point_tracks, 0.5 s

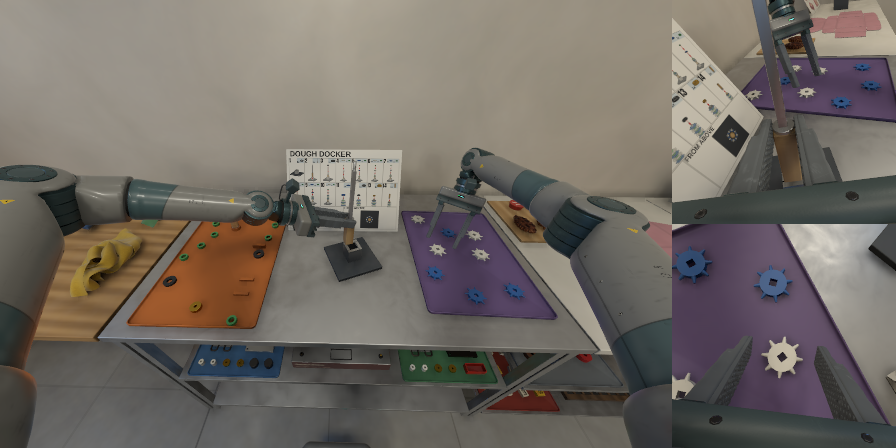R 355 51 761, -26 91 32, -79 -39 47, 74. L 38 -11 665, 88 10 46, 31 61 -73, 24. Base. Head 1 40. Camera 589, 0 -77 -64
0: (456.8, 204.7, 0.722)
1: (455.9, 244.4, 0.739)
2: (427.4, 232.5, 0.783)
10: (309.6, 214.4, 0.610)
11: (350.7, 223.9, 0.649)
12: (345.3, 214.8, 0.682)
base: (0.000, 0.000, 0.000)
head: (0.025, 0.692)

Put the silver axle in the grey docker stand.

0: (456.8, 204.7, 0.723)
1: (455.9, 244.5, 0.739)
2: (427.4, 232.6, 0.784)
10: (314.4, 217.9, 0.607)
11: (354.0, 222.5, 0.656)
12: (351.2, 218.4, 0.671)
base: (0.000, 0.000, 0.001)
head: (0.028, 0.693)
